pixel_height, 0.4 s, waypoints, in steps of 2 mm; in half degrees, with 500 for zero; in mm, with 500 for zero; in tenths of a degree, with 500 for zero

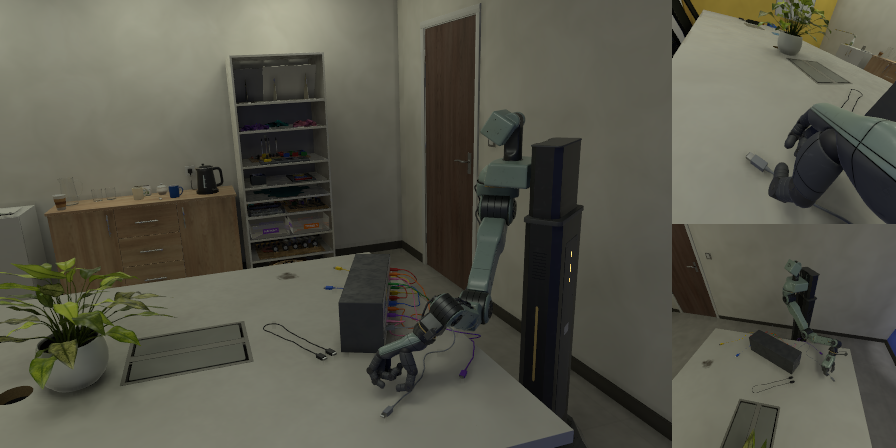R 103 781 1189, -16 93 -32, -89 0 45, 15, tips 22 32 129, 23 81 130, 8 52 90, -13 48 80. Base. Camera 1574, -1 26 97, 100 5 0

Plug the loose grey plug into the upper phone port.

R388404384500496500501t500499500i500501500m500500500r500500500 B500500500
